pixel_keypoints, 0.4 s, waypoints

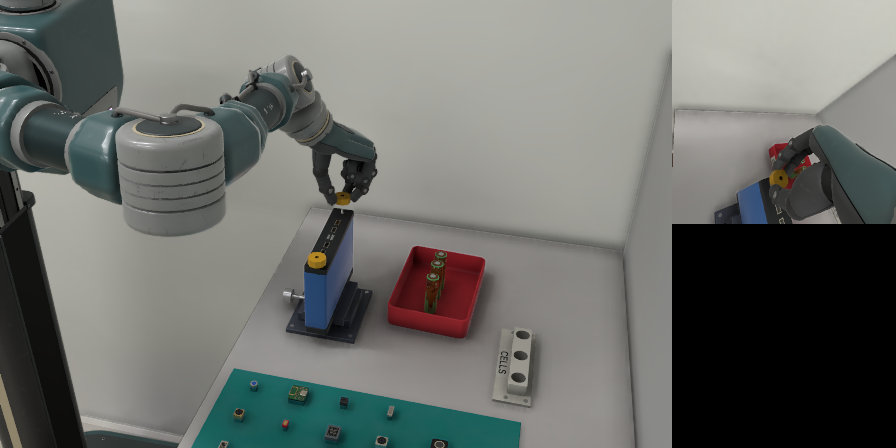R 9 -46 1190, 0 84 55, 85 -29 44, 16, tips 15 31 124, 24 61 125, 6 63 125, -10 42 56, -22 42 51. Base. Camera 1568, 0 -84 -54

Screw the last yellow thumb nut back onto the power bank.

R506347497500460500511454495t501515495i499493498m500492497r500500500l501500500 B500500500
